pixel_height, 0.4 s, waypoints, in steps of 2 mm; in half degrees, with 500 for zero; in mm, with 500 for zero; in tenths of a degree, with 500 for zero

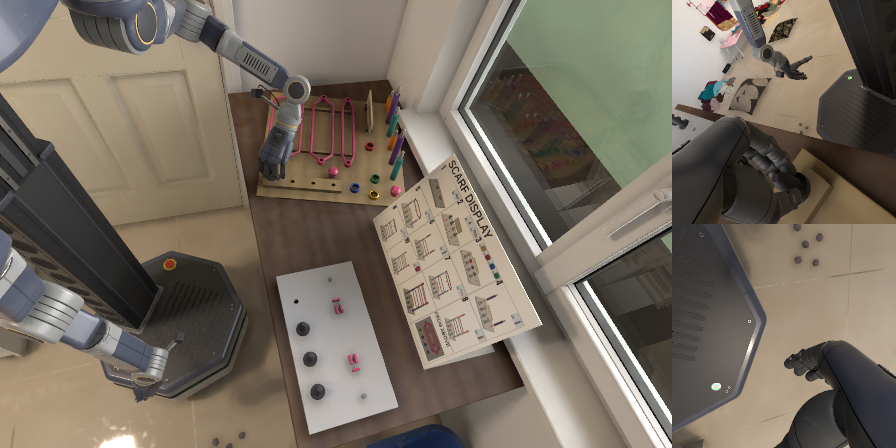R -426 1191 195, -76 58 29, 41 78 -48, 96, tips 15 -12 123, 21 106 124, 4 106 125, -13 107 122, -28 104 102. L -82 851 679, 0 100 0, 42 0 91, 10, tips 15 -35 125, 21 -61 126, 4 -59 126, -13 -53 122, -27 -55 110. Base. Camera 1656, 10 85 52, 99 -12 0

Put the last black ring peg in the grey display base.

R135371232t500500500 L271169413500494500490t501488496i499508498m500505498r500500500l500500500 B500500500
